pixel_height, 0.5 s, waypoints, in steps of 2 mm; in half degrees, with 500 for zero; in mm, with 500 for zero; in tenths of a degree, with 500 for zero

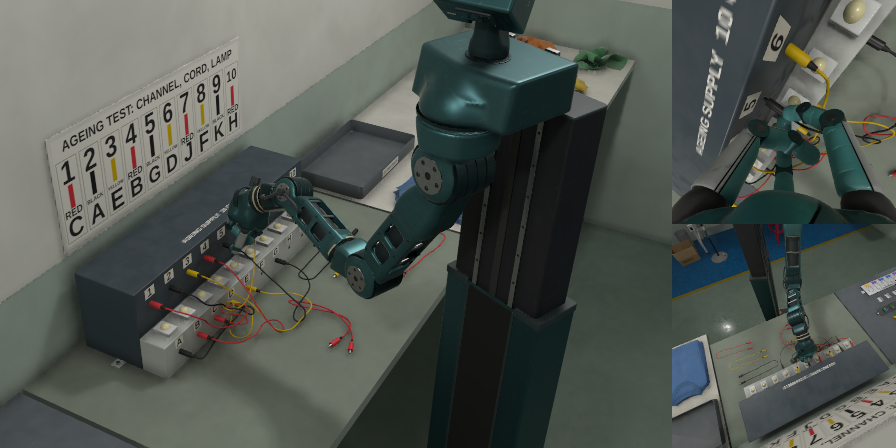R -200 1075 1601, -34 92 20, 80 40 -45, 14, tips 0 29 105, 7 4 148, -8 4 148. Base. Camera 2009, 1 53 84, 100 -3 0

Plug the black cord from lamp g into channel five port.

R234243469519499535486t500500500i490494492m511494493
